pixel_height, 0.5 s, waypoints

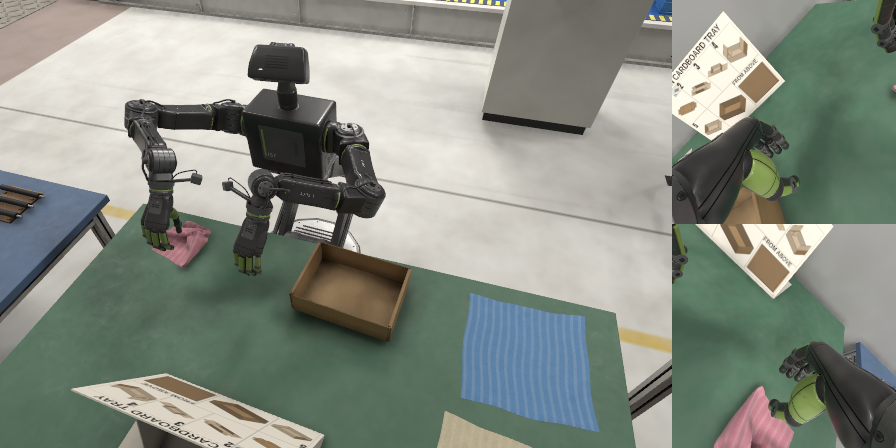R -470 884 778, 2 99 10, -24 10 -97, 41, tips 15 19 124, 21 75 125, 4 75 125, -12 76 122, -27 78 109. L -238 887 701, 5 99 10, 44 -11 89, 42, tips 15 -18 125, 21 -75 126, 4 -76 126, -13 -76 122, -28 -77 109. Base. Camera 1014, -1 73 68, 100 2 0

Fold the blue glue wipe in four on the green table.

R173237130500500500500t500500500i500500500m500500500r500500500l500500500 L252258127500500500501t500500500i500500500m500500500r500500500l500500500 B474640504
